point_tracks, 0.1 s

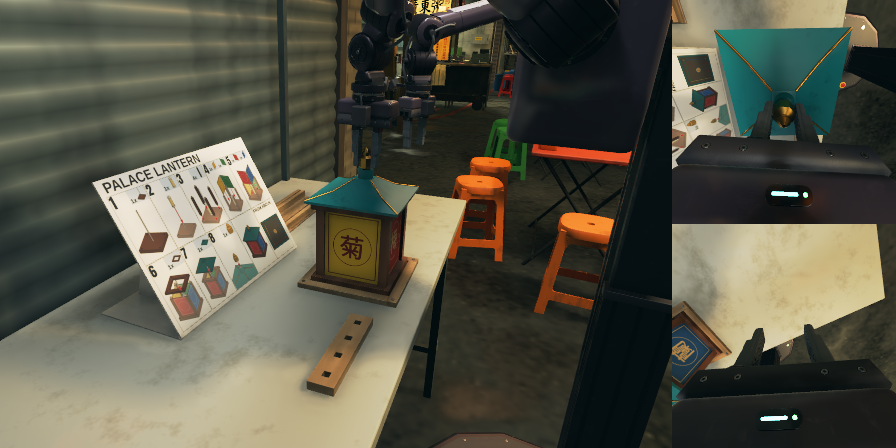R 213 -224 1275, -2 93 37, 69 -26 68, 52. L 61 -129 949, -2 93 37, 89 18 -42, 27. Base. Camera 1295, 2 -93 -37
0: (416.5, 95.7, 1.231)
1: (405.0, 142.7, 1.251)
2: (420.3, 139.1, 1.300)
10: (367.5, 99.2, 0.904)
11: (375.7, 161.3, 0.939)
12: (354.6, 158.3, 0.959)
base: (0.000, 0.000, 0.000)

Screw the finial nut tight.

0: (416.6, 95.6, 1.230)
1: (405.1, 142.7, 1.251)
2: (420.4, 139.1, 1.299)
10: (367.5, 99.5, 0.904)
11: (367.9, 161.2, 0.941)
12: (361.7, 159.0, 0.956)
